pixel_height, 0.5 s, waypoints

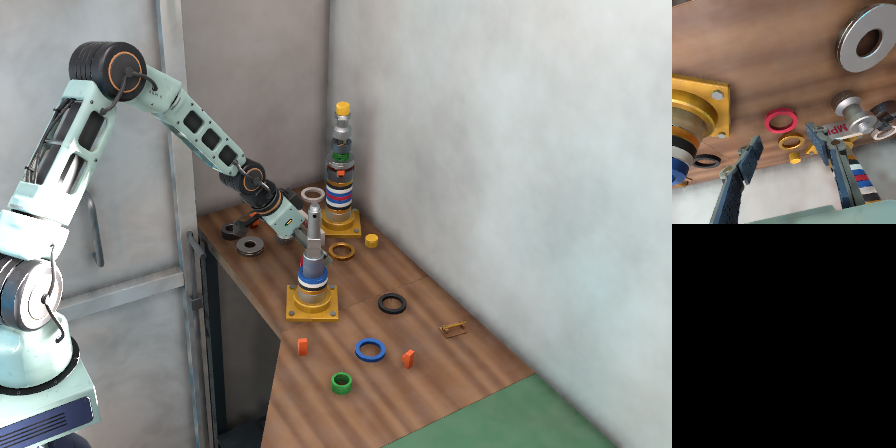R -10 1048 1400, 49 82 29, -53 1 85, 75. Base. Camera 1092, 2 57 82, 100 -4 0

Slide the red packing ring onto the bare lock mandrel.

R312254026501500500493 B500500500
